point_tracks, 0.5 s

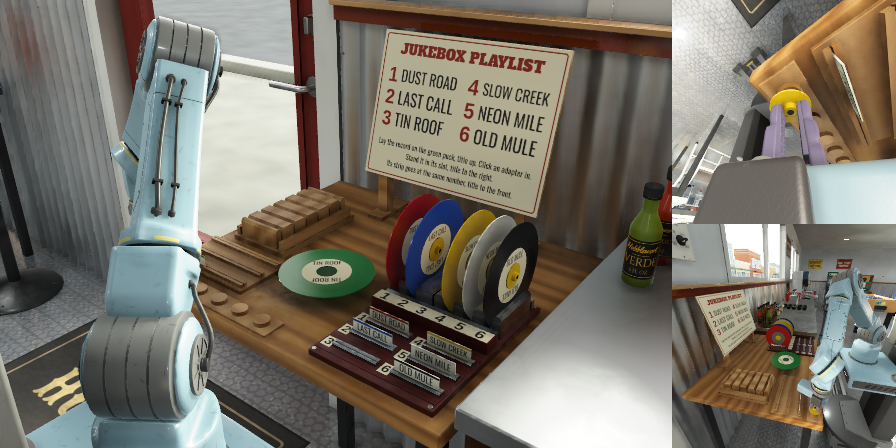R -337 59 1276, 3 90 44, 89 -23 39, 13. Base. Camera 647, -3 -90 -44
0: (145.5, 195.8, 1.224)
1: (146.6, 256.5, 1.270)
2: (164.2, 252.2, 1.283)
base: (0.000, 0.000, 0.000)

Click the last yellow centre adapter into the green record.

0: (195.2, 182.9, 1.195)
1: (197.9, 244.7, 1.243)
2: (208.6, 242.0, 1.251)
